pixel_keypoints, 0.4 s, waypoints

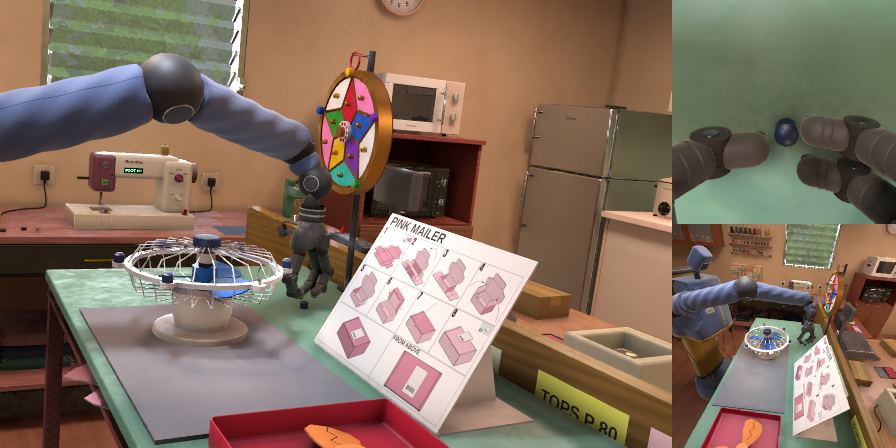R -73 165 1692, -10 98 16, 52 -8 85, 19, tips 0 -21 159, 15 20 160, -15 20 160. Base. Camera 1333, 10 -98 -16

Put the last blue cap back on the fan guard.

R472547502461625500472620504t500500500i500500500m500500500 B500500500
